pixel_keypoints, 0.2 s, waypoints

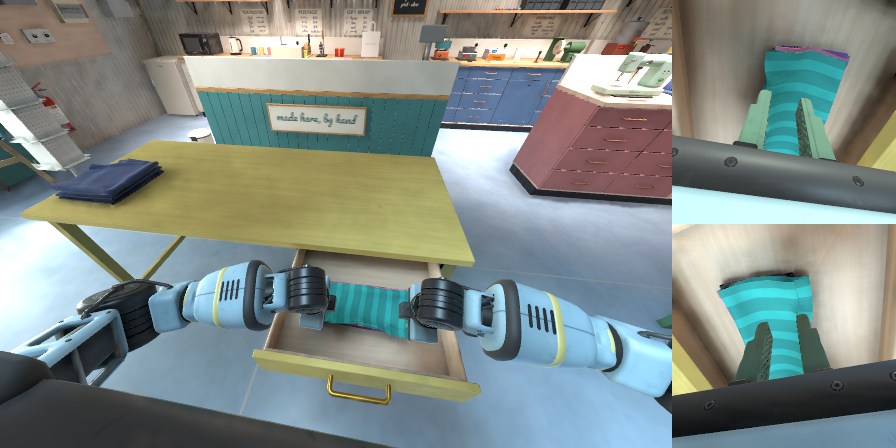R 188 239 565, 4 49 87, -16 86 -48, 25. L -39 219 586, 6 48 88, 14 -87 47, 26. Base. Head 9 43. Camera 1368, 0 -73 -68

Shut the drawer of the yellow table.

R589620484574622483574652478 L478602484485607483481634478 B500500500
